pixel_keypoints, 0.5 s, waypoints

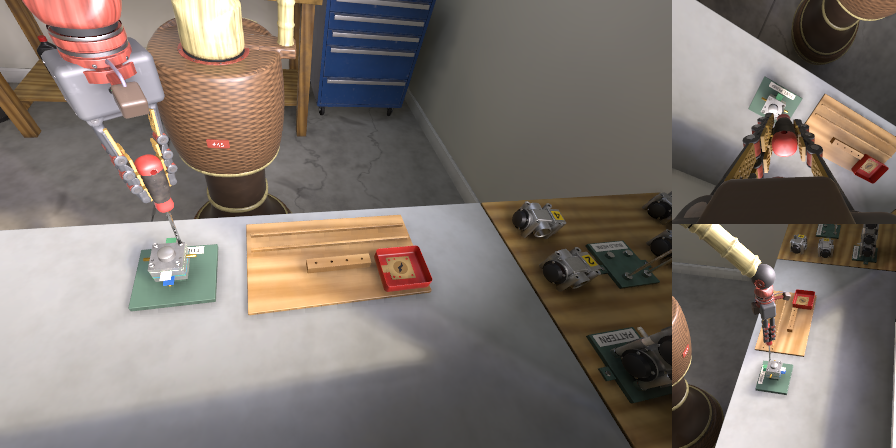R -271 -68 461, -13 62 77, 72 -47 50, 31. Camera 601, 13 -62 -77

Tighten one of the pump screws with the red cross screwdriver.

R283312488301432498331419483
